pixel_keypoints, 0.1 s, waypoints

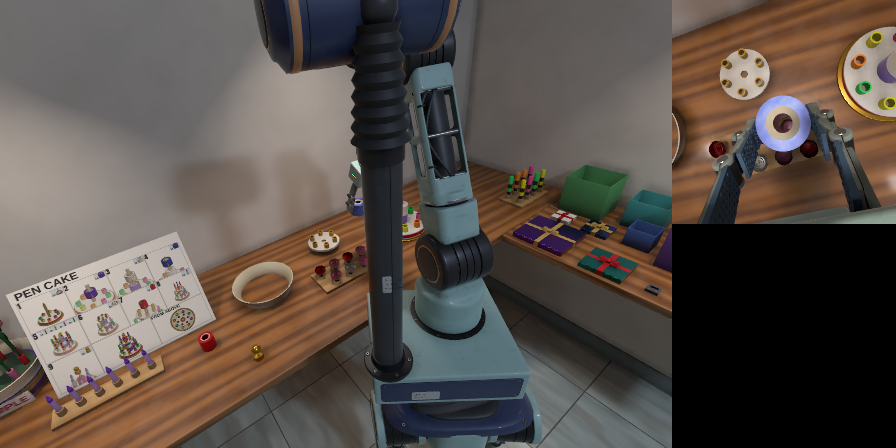R 77 -70 1126, -11 60 79, 86 -35 38, 56. Base. Camera 773, -11 -84 -53

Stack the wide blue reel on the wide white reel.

R550401550536440554552434542
